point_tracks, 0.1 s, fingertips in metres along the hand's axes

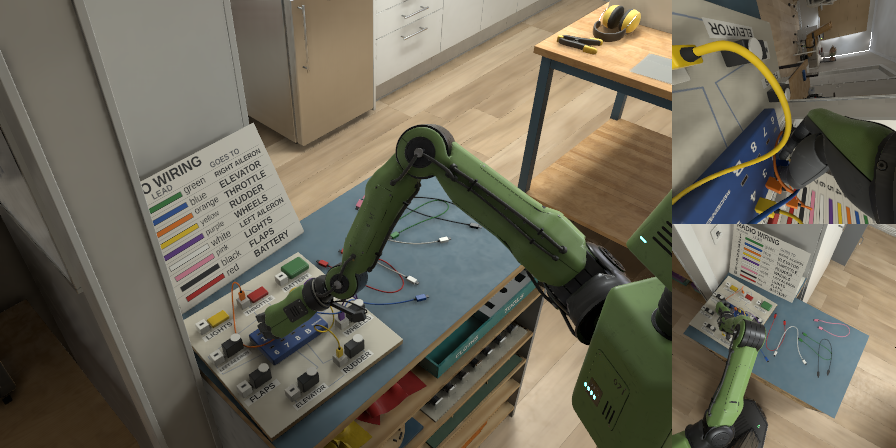R -134 210 1306, -45 21 87, -71 50 -49, 3, tips 14 35 124, 16 62 126, 6 44 70, -10 40 65. Base. Camera 1941, -4 -75 -66
0: (293.3, 319.2, 1.202)
1: (274.8, 320.4, 1.311)
2: (266.4, 326.7, 1.300)
3 thumb: (0.014, 0.035, 0.124)
4 index: (0.016, 0.062, 0.126)
5 middle: (0.006, 0.044, 0.070)
6 ring: (-0.010, 0.040, 0.065)
base: (0.000, 0.000, 0.000)

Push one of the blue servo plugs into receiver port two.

0: (293.5, 318.5, 1.202)
1: (276.0, 319.0, 1.313)
2: (265.3, 327.0, 1.299)
3 thumb: (0.017, 0.028, 0.125)
4 index: (0.015, 0.061, 0.126)
5 middle: (0.006, 0.044, 0.072)
6 ring: (-0.010, 0.040, 0.066)
